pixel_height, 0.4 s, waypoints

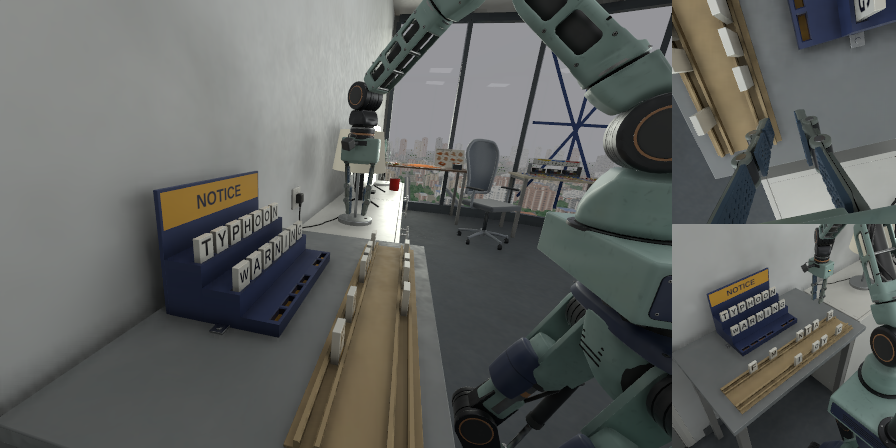R 68 180 807, 0 100 -1, -97 0 23, 30. Base. Camera 312, 2 28 96, 100 -6 0

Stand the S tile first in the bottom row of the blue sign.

R374219089501500499500 B500500500
